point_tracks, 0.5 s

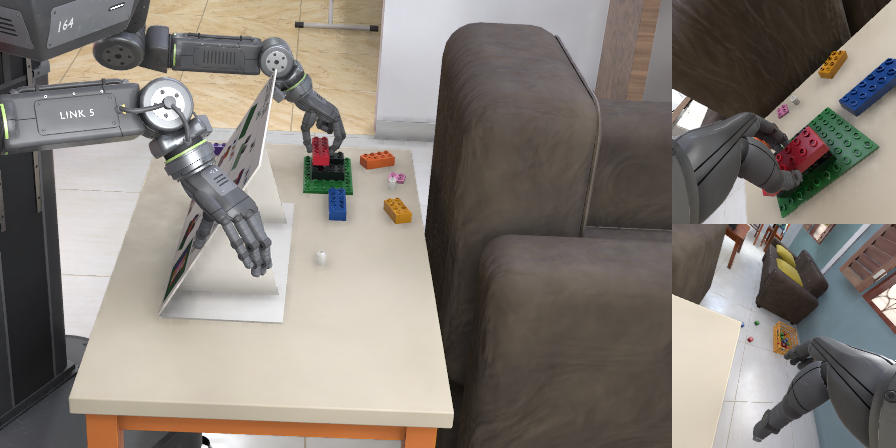R -132 36 1418, -5 89 45, 88 26 -40, 81, tips 13 -10 103, 18 89 104, 3 90 105, -11 90 102, -24 88 86. L -29 -150 2205, -6 89 45, -100 -5 -4, 28, tips 13 -18 105, 20 -59 105, 5 -59 105, -9 -36 47, -19 -35 43. Base. Camera 923, 5 -89 -45
0: (231.7, 164.9, 1.364)
1: (197.6, 240.8, 1.438)
2: (264.5, 262.2, 1.398)
3: (0.013, -0.010, 0.103)
4: (0.018, 0.089, 0.104)
5: (0.003, 0.090, 0.105)
6: (-0.011, 0.090, 0.102)
7: (-0.024, 0.088, 0.086)
10: (323.4, 89.2, 2.151)
11: (308.1, 146.2, 2.204)
12: (332.3, 147.3, 2.206)
13: (0.013, -0.018, 0.105)
14: (0.020, -0.059, 0.105)
15: (0.005, -0.059, 0.105)
16: (-0.009, -0.036, 0.047)
17: (-0.019, -0.035, 0.043)
base: (0.000, 0.000, 0.000)

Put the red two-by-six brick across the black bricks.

0: (231.8, 165.0, 1.364)
1: (197.8, 241.0, 1.438)
2: (264.7, 262.3, 1.398)
10: (323.6, 91.5, 2.156)
11: (312.0, 148.5, 2.210)
12: (328.9, 149.3, 2.211)
13: (0.013, -0.023, 0.104)
14: (0.020, -0.057, 0.105)
15: (0.005, -0.056, 0.104)
16: (-0.009, -0.035, 0.050)
17: (-0.018, -0.034, 0.045)
